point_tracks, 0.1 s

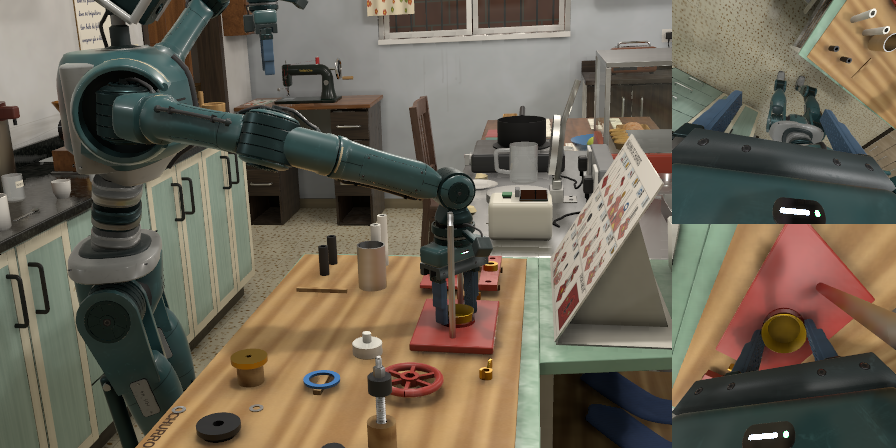R 200 144 1364, 8 96 27, -80 22 -56, 56. L -148 -342 1794, 6 96 27, 13 26 -96, 110. Base. Camera 1442, -6 -96 -27
0: (452.8, 240.6, 1.332)
1: (471.7, 303.3, 1.385)
2: (438.8, 316.2, 1.342)
10: (262.8, 9.4, 1.762)
11: (268.8, 68.5, 1.732)
12: (265.9, 63.9, 1.856)
base: (0.000, 0.000, 0.000)

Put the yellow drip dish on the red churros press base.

0: (453.0, 241.2, 1.331)
1: (469.7, 304.8, 1.382)
2: (441.3, 316.0, 1.345)
10: (263.0, 9.4, 1.762)
11: (268.9, 68.5, 1.732)
12: (266.1, 64.0, 1.856)
